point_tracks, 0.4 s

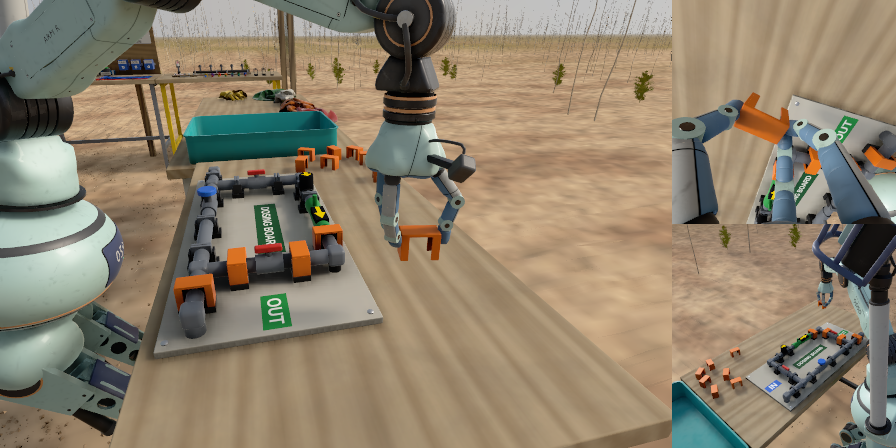R 84 14 519, 0 90 43, -100 0 -1, 29, tips 0 -56 146, 5 4 147, -4 4 147. Base. Camera 1197, -1 -90 -43
0: (405.3, 143.8, 0.468)
1: (416.9, 233.6, 0.520)
2: (379.6, 233.7, 0.519)
3: (0.000, -0.056, 0.146)
4: (0.005, 0.004, 0.147)
5: (-0.004, 0.004, 0.147)
base: (0.000, 0.000, 0.000)

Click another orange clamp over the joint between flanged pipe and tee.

0: (405.3, 143.8, 0.468)
1: (423.9, 233.5, 0.520)
2: (372.7, 233.7, 0.520)
3: (0.000, -0.010, 0.133)
4: (-0.037, -0.021, 0.097)
5: (0.037, -0.021, 0.097)
base: (-0.004, 0.067, -0.040)
